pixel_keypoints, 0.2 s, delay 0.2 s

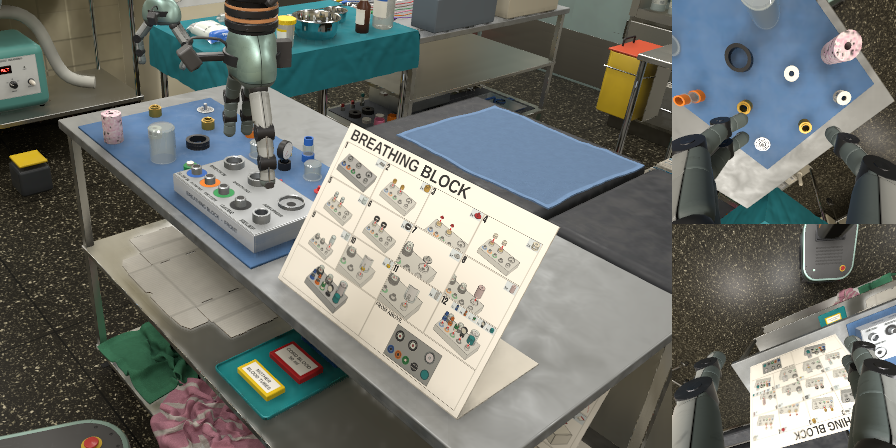R -103 -93 877, -6 86 51, -34 -50 80, 126, tips 0 -75 146, 12 74 147, -12 74 147. L -409 -392 1710, -6 86 50, -99 -12 8, 85, tips 0 55 146, 12 -47 147, -12 -47 147. Base. Camera 736, 6 -86 -51

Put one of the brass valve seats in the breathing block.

R415242500 L319214550307282549337287550t500486500i500512500m500512500 B500500500
